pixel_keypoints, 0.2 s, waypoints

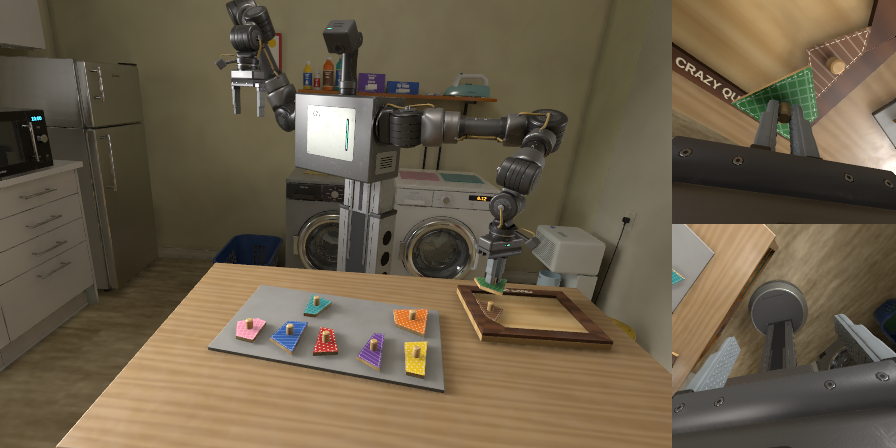R -273 -352 1214, -5 95 32, -75 -25 62, 110. L 427 147 1052, -4 95 32, -92 9 -37, 14. Base. Camera 543, 5 -95 -32

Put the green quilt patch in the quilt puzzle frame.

R411270500 L663520501652583504658581499 B500500500
